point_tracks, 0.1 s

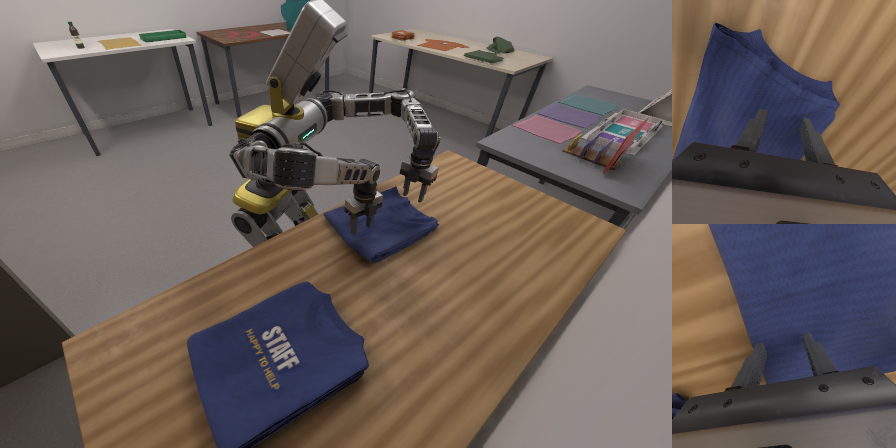R 83 10 1034, -2 76 65, 83 -35 43, 52. L 268 -100 1100, -2 76 65, 77 42 -47, 47. Base. Camera 1540, 2 -76 -65
0: (363.3, 196.2, 0.956)
1: (351.5, 230.2, 1.019)
2: (369.2, 222.2, 1.050)
10: (419.2, 163.5, 1.022)
11: (421.2, 197.8, 1.084)
12: (404.0, 190.4, 1.116)
base: (0.000, 0.000, 0.000)

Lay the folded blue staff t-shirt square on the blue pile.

0: (363.8, 196.5, 0.944)
1: (352.4, 230.8, 1.008)
2: (370.2, 222.5, 1.038)
10: (410.0, 163.8, 1.020)
11: (413.1, 197.6, 1.085)
12: (395.0, 191.2, 1.111)
